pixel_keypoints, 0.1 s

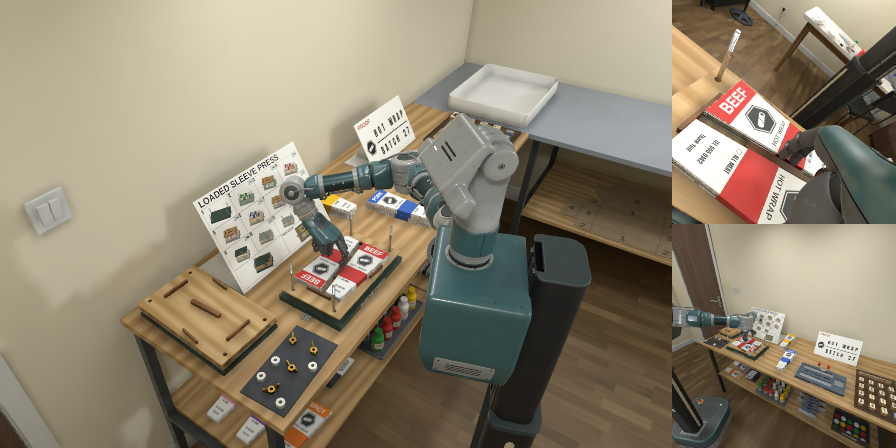R -19 87 1479, 1 79 62, 83 33 -44, 77, tips 15 0 124, 24 92 126, 6 93 125, -10 42 59, -22 40 54. Base. Camera 1062, 0 -79 -61

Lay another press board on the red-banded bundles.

R491493499480534498505550501t500500500i500500500m500500500r500501504l501499504 B500500500
